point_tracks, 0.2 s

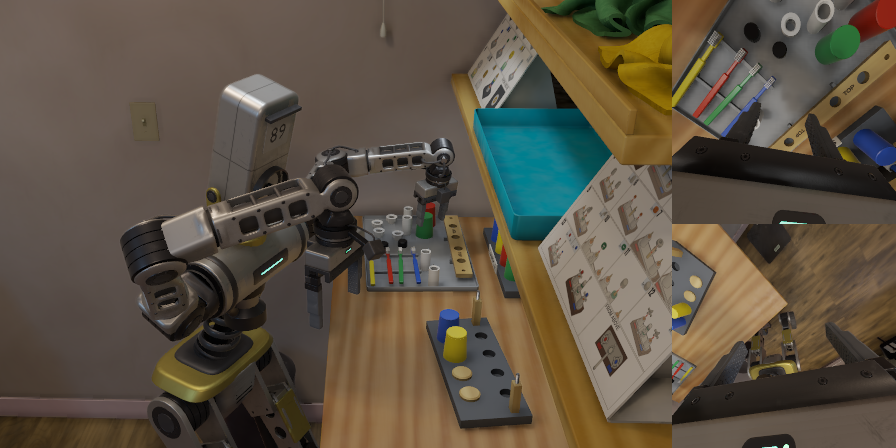R 0 131 1286, 1 89 46, -52 39 -76, 110. L 262 -16 2146, -7 82 56, 86 -23 45, 63. Base. Camera 1932, -1 -89 -46
0: (334.2, 238.1, 1.231)
1: (354.4, 284.1, 1.335)
2: (313.6, 321.0, 1.237)
10: (436.2, 180.4, 2.078)
11: (441.9, 214.0, 2.164)
12: (417.6, 220.8, 2.127)
base: (0.000, 0.000, 0.000)

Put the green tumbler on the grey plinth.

0: (334.3, 237.8, 1.231)
1: (354.5, 283.9, 1.335)
2: (313.7, 320.7, 1.237)
10: (434.7, 173.1, 2.128)
11: (439.1, 205.3, 2.218)
12: (416.3, 212.6, 2.178)
